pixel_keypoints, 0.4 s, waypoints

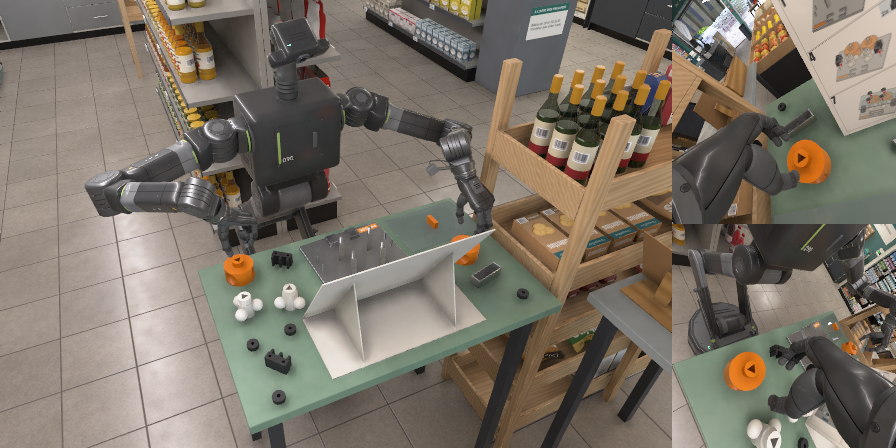R -248 56 1305, 5 85 52, 59 -45 67, 48, tips 15 15 125, 24 78 125, 6 78 125, -10 40 66, -22 39 60. L 367 5 1401, 0 78 62, -58 -51 64, 47, tips 15 -16 124, 23 -78 125, 6 -78 125, -10 -40 66, -21 -39 60. Base. Camera 992, -1 -78 -63

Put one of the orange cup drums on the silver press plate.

R394478519390545527409521528t500500500i500500500m500500500r500500499l501500500 L639448500622491502642511498t500500500i500500500m500500500r500500499l500500500
